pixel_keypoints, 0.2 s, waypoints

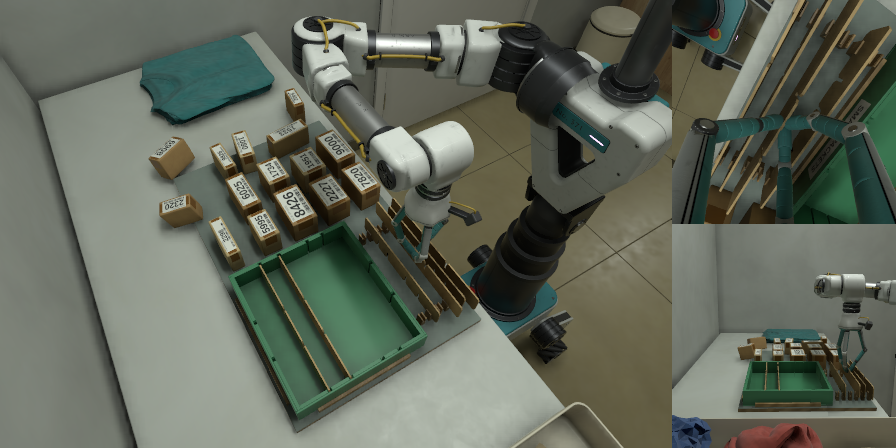R 164 57 933, 1 58 82, -86 42 -29, 0, tips 0 -7 199, 3 4 199, -5 4 198. Base. Camera 875, -1 -57 -82

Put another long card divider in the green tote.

R591466452591514462572529454t500520492i477485487m523486488 B500501500
